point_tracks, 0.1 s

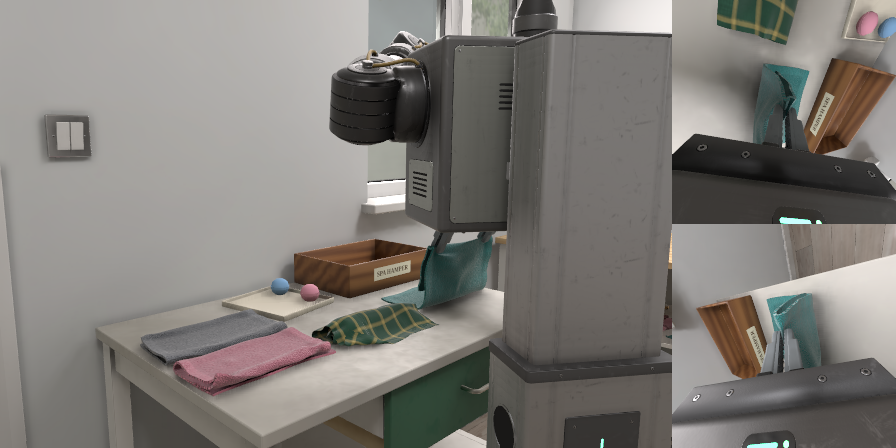R 382 31 1451, -31 77 56, 58 62 -52, 4. L 240 51 1320, -30 84 46, -61 -54 58, 6. Base. Camera 410, 0 -99 -15
0: (505.7, 198.1, 1.384)
1: (479.9, 232.1, 1.457)
2: (486.7, 238.0, 1.444)
10: (457.8, 200.9, 1.265)
11: (433.4, 241.7, 1.327)
12: (441.3, 247.8, 1.312)
base: (0.000, 0.000, 0.000)

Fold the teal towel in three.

0: (505.6, 198.0, 1.384)
1: (480.4, 232.5, 1.456)
2: (486.1, 237.4, 1.446)
10: (457.7, 200.9, 1.265)
11: (433.6, 241.9, 1.327)
12: (441.0, 247.7, 1.313)
